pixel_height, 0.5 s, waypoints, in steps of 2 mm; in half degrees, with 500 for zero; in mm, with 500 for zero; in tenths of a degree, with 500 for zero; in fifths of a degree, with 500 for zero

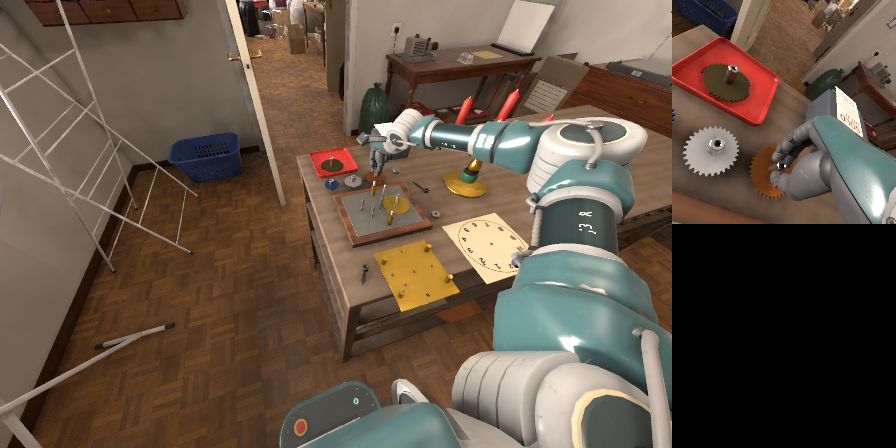R 137 469 627, 0 100 0, -17 0 99, 9, tips 15 33 125, 24 57 126, 6 57 126, -10 41 66, -21 39 60. Base. Head -20 50. Camera 1354, 0 77 64, 100 0 0

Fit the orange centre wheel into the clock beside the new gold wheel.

R376168446500500500491t500509498i499495499m500498499r500500495l501501495 B500500500
